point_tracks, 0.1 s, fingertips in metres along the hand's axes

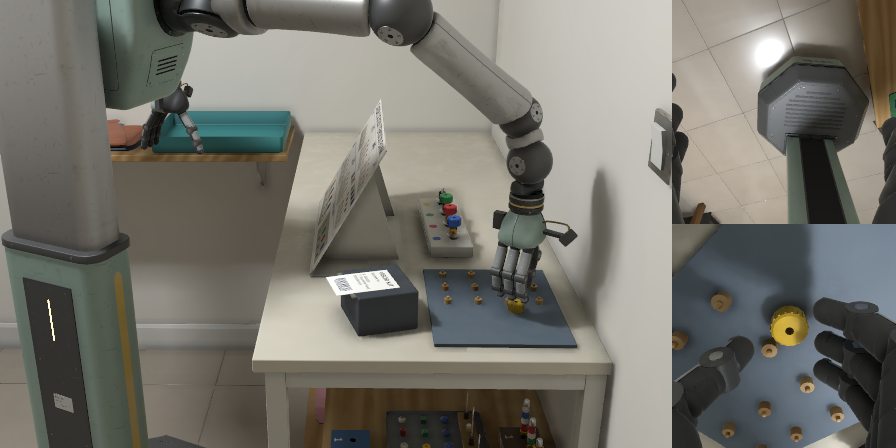R 330 111 1505, 1 93 37, -60 30 -74, 39, tips 0 -29 145, 23 27 147, 0 28 147, -23 27 147. L -402 -198 2081, 1 93 37, 90 16 -41, 126, tips 0 76 145, 23 -74 147, 0 -74 147, -23 -74 147. Base. Camera 721, -1 -93 -37
0: (523.6, 222.5, 1.461)
1: (525.6, 278.8, 1.527)
2: (511.3, 290.5, 1.483)
3 thumb: (0.000, -0.029, 0.145)
4 index: (0.023, 0.027, 0.147)
5 middle: (0.000, 0.028, 0.147)
6 ring: (-0.023, 0.027, 0.147)
10: (169.1, 95.8, 2.036)
11: (197.5, 146.9, 2.051)
12: (149.2, 140.0, 2.111)
13 thumb: (0.000, 0.076, 0.145)
14 index: (0.023, -0.074, 0.147)
15 middle: (0.000, -0.074, 0.147)
16 ring: (-0.023, -0.074, 0.147)
base: (0.000, 0.000, 0.000)

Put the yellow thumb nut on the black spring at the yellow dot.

0: (522.4, 226.0, 1.463)
1: (524.3, 282.1, 1.529)
2: (510.2, 293.8, 1.485)
4 index: (0.023, 0.027, 0.146)
6 ring: (-0.023, 0.026, 0.146)
10: (169.2, 95.8, 2.037)
11: (197.5, 146.9, 2.051)
12: (149.3, 140.1, 2.111)
